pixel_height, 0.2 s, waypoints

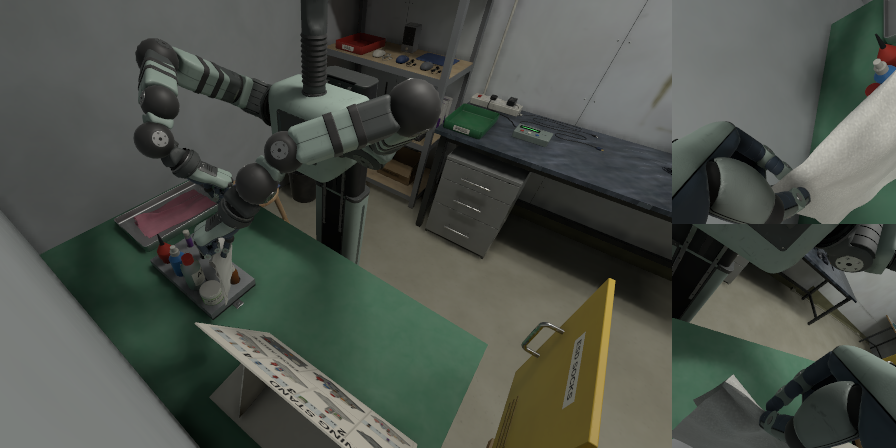R -249 512 612, 0 100 0, 98 0 19, 0, tips 12 32 103, 14 44 104, 5 38 52, -9 36 47. L -218 515 446, 0 100 -1, 98 0 20, 0, tips 13 -31 103, 14 -43 104, 5 -38 53, -8 -36 47. Base. Camera 801, 3 68 73, 100 -4 0

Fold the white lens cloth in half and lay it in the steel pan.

R223201288500501501500t502509497i501494497m500499501r500500501 L218253286500500500500t501491497i501506497m500500500r500501501 B485470428
